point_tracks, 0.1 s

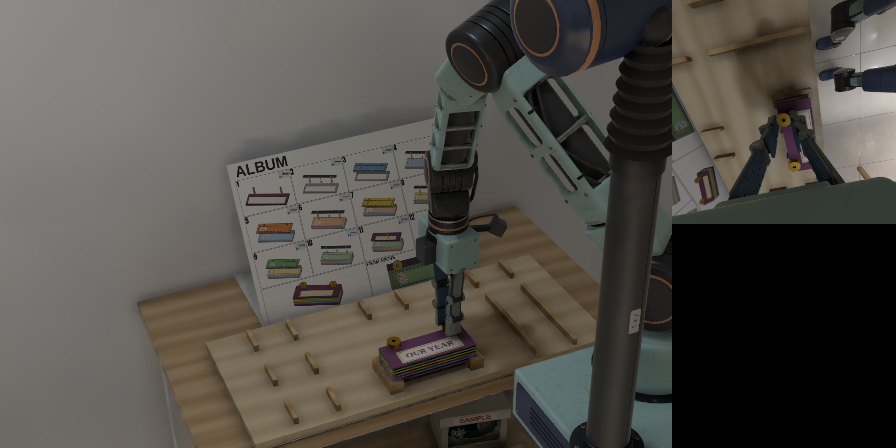R 185 155 1853, 5 85 53, 42 46 -78, 22. Base. Camera 1214, -5 -85 -53
0: (447.2, 256.5, 1.789)
1: (440.8, 310.4, 1.869)
2: (453.3, 323.6, 1.836)
base: (0.000, 0.000, 0.000)

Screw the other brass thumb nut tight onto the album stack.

0: (447.9, 257.7, 1.790)
1: (447.1, 311.6, 1.868)
2: (448.5, 324.6, 1.838)
